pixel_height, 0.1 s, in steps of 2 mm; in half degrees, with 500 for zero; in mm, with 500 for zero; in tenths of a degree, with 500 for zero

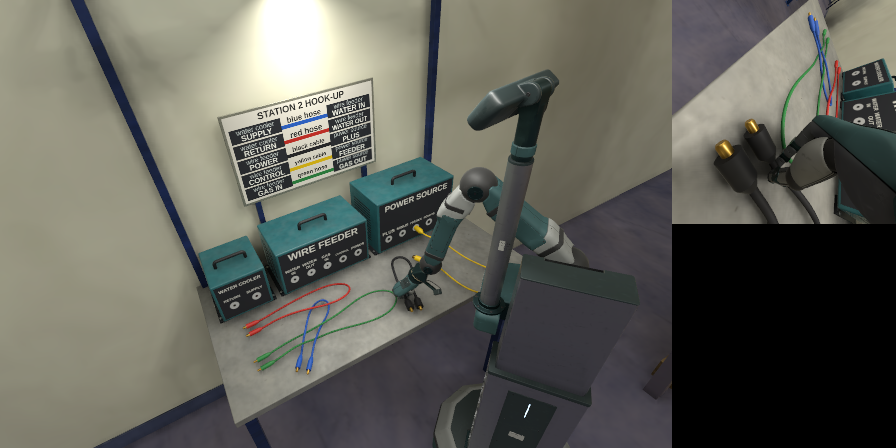R 162 1109 983, 13 90 41, -97 21 -15, 0, tips 15 34 126, 16 56 127, 7 44 71. Base. Camera 1977, -6 59 80, 100 10 0

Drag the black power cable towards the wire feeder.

R404295434500500500501t503532486i506469485m500500498 B500500500
